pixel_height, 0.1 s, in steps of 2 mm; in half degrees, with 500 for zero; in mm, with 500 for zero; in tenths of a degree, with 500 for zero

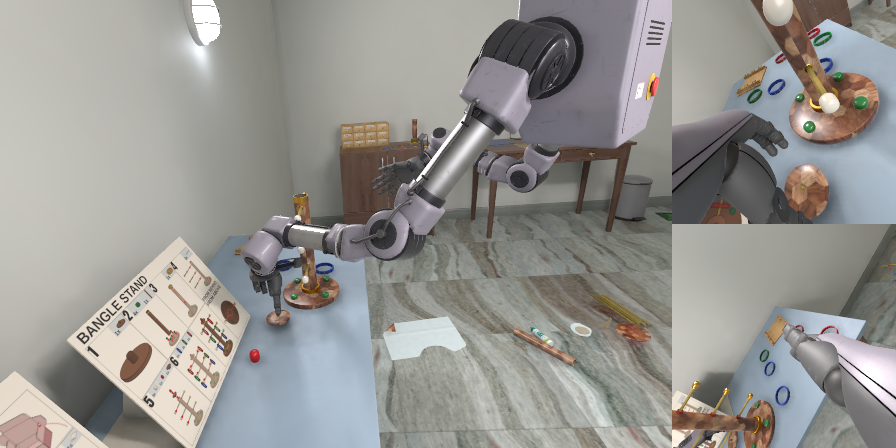R 165 341 1267, -63 24 -74, -61 44 66, 28, tips 56 104 74, 30 141 101, 5 154 102, -20 144 98, -44 123 85. L -204 547 867, 1 100 0, 23 -1 -97, 82, tips 15 2 125, 25 -95 126, 5 -95 125, -11 -40 66, -27 -38 60. Base. Camera 1380, -3 36 93, 100 7 0

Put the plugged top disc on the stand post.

R389179520500500500501i500501498m500500500r500499500l500501499 L276303411500500501499t500500500i500500500m500500500r500500500l500500500 B500500500
